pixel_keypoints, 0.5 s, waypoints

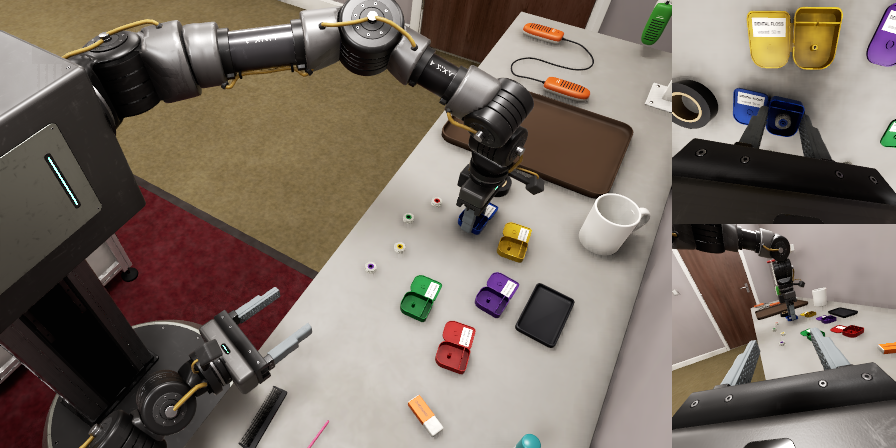R -74 137 790, 77 -51 39, 64 60 -48, 72. L 274 -12 1027, 2 62 78, -62 62 -48, 43. Camera 820, -1 -63 -78

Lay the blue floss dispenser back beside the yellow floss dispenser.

R385704499 L648430504628506505642479502
